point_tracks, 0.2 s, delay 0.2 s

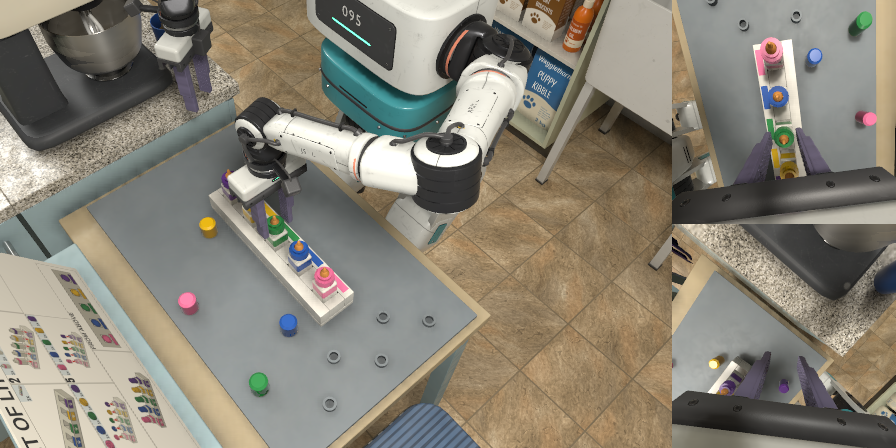R -277 -259 1204, -1 57 82, 33 -77 54, 48. L -113 -3 1105, 0 57 82, -75 54 -38, 44. Base. Camera 1019, 1 -57 -82
0: (186.0, 46.2, 1.106)
1: (189.7, 105.9, 1.186)
2: (205.2, 83.5, 1.223)
10: (268.1, 180.8, 1.007)
11: (260.1, 230.9, 1.093)
12: (287.3, 212.4, 1.117)
base: (0.000, 0.000, 0.000)

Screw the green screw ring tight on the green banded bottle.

0: (185.8, 46.0, 1.105)
1: (189.6, 105.8, 1.185)
2: (205.0, 83.5, 1.222)
10: (268.3, 180.5, 1.006)
11: (273.6, 235.6, 1.087)
12: (274.0, 207.5, 1.123)
